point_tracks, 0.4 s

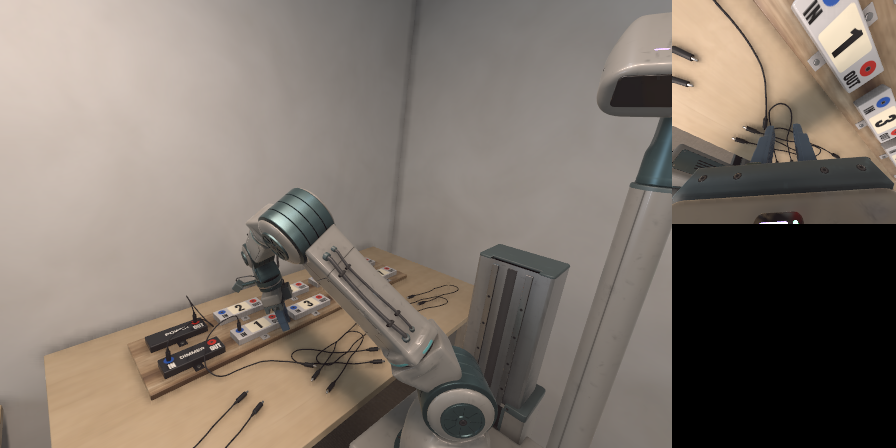R -142 276 894, 26 91 32, -8 -31 95, 26. Base. Camera 646, 4 -95 -30
0: (270.5, 285.2, 0.855)
1: (283.9, 326.5, 0.872)
2: (285.0, 316.6, 0.916)
base: (0.000, 0.000, 0.000)

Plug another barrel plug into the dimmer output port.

0: (272.6, 305.1, 0.847)
1: (296.5, 343.2, 0.855)
2: (298.8, 332.4, 0.899)
